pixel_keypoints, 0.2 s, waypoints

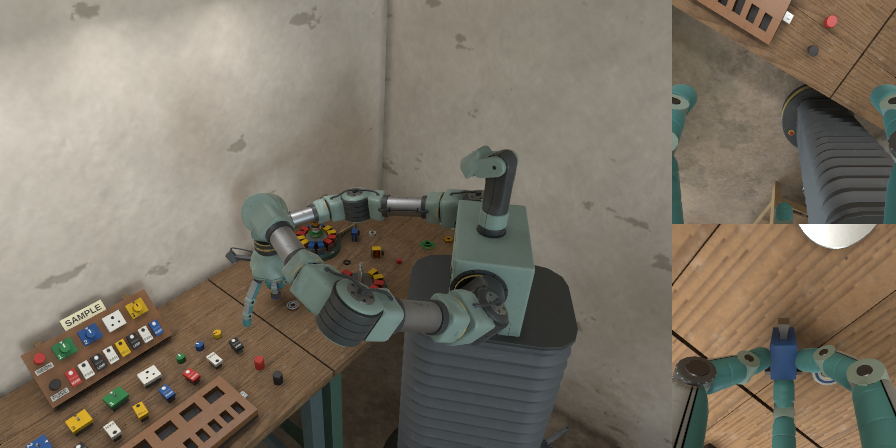R -199 207 1689, 2 83 55, 91 22 -36, 19, tips 0 -20 146, 15 10 145, -13 8 145. L -136 175 1158, 2 83 55, -29 -52 80, 142, tips 0 82 147, 71 -41 147, -71 -41 147. Base. Camera 1159, -2 -84 -55

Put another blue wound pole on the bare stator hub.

R450541488449583487455587490t500508497i491494495m506497497 L434551500432581500447650500 B500500500
